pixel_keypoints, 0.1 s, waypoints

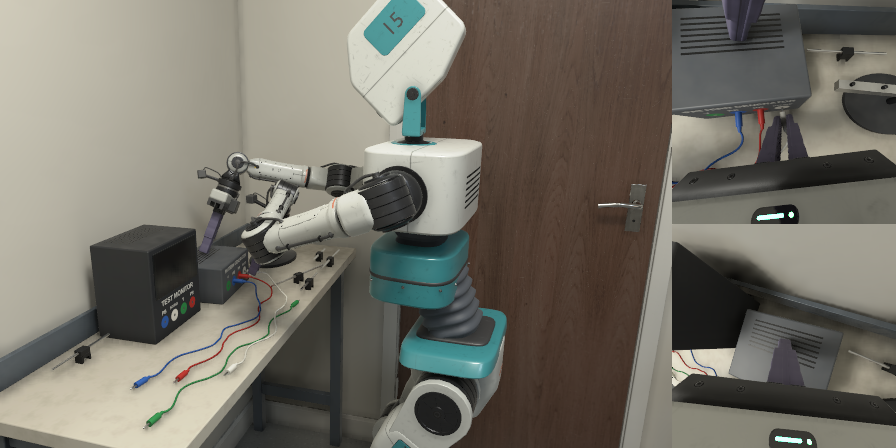R -371 69 1492, -35 94 -7, 3 8 100, 0. L -238 130 1531, -39 83 40, 18 -36 91, 10. Base. Camera 561, 1 -97 -25

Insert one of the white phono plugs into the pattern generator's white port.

R385481503369540500372540506 L428514501414562498412567504 B500500500
